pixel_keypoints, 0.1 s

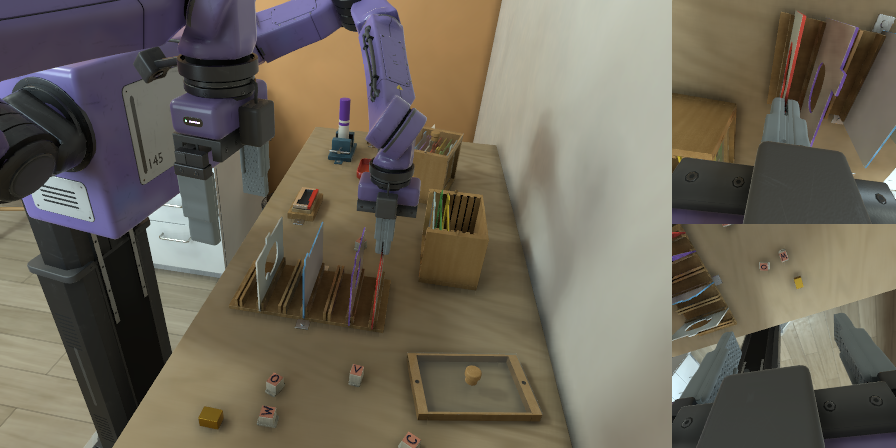R -109 -20 498, -3 84 53, -33 50 -80, 94. L 81 35 814, -3 84 54, -98 -13 14, 2. Base. Camera 593, 4 -84 -53

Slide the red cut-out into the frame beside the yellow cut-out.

R385301500 L554422489542516489551518490 B500500500
